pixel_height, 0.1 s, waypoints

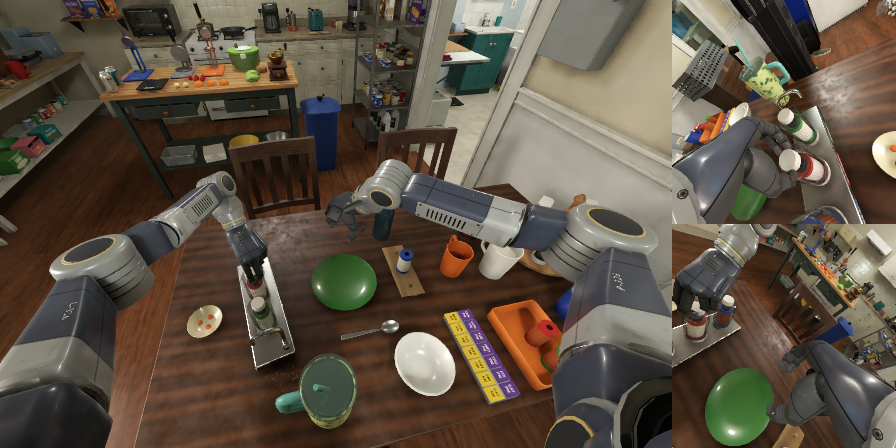R 16 488 458, 0 100 0, -58 0 81, 56, tips 15 11 125, 24 82 126, 6 83 126, -10 40 66, -22 39 60. L -233 596 408, 0 100 0, -61 -1 80, 30, tips 15 -25 124, 24 -69 125, 5 -69 125, -10 -42 56, -22 -42 51. Base. Camera 778, 0 71 70, 100 0 0

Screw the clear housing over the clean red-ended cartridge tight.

R341229289500500500499t500500500i500500500m500500500r500501500l501500499 L249270181500422500516t500508500i500492500m501493500r500501503l500503504 B500500500
